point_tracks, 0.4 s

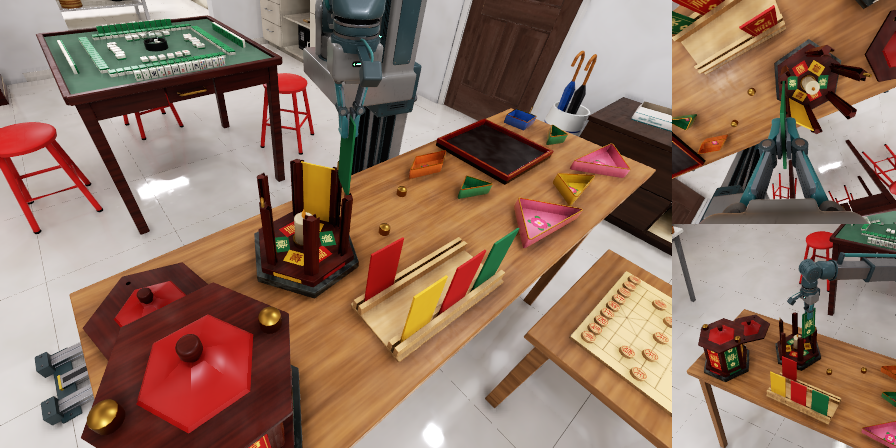R 21 -163 566, -5 72 69, -97 12 -19, 3. Base. Camera 577, 5 -72 -69
0: (353.5, 49.3, 0.483)
1: (354.0, 125.7, 0.568)
2: (340.9, 126.5, 0.564)
base: (0.000, 0.000, 0.000)

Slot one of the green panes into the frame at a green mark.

0: (349.5, 99.8, 0.534)
1: (349.7, 163.0, 0.619)
2: (339.2, 163.9, 0.615)
